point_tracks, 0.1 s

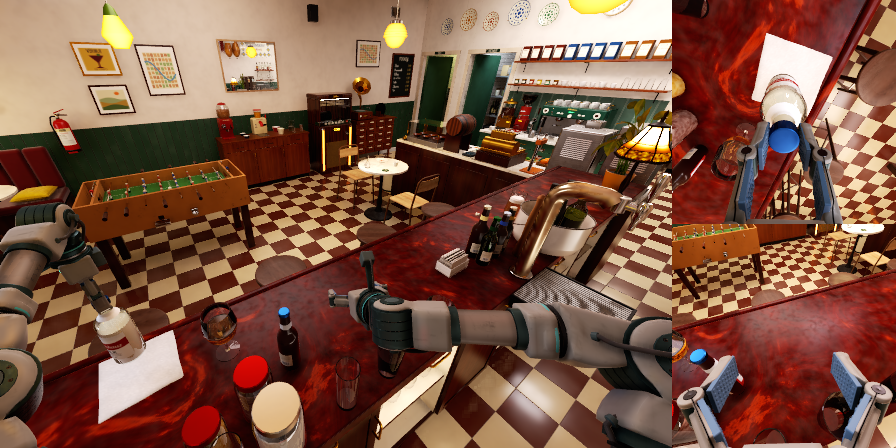R 40 159 636, -23 0 97, 96 -13 23, 96. L -564 183 630, 0 86 51, -79 -31 53, 31. Base. Camera 776, 0 -86 -51
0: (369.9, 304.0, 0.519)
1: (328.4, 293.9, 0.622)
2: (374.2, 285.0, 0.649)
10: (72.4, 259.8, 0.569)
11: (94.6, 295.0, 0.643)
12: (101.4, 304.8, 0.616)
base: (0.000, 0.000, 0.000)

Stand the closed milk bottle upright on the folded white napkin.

0: (370.2, 304.1, 0.519)
1: (328.5, 294.0, 0.622)
2: (374.4, 285.1, 0.649)
10: (76.9, 272.7, 0.591)
11: (99.2, 308.4, 0.657)
12: (102.1, 312.2, 0.646)
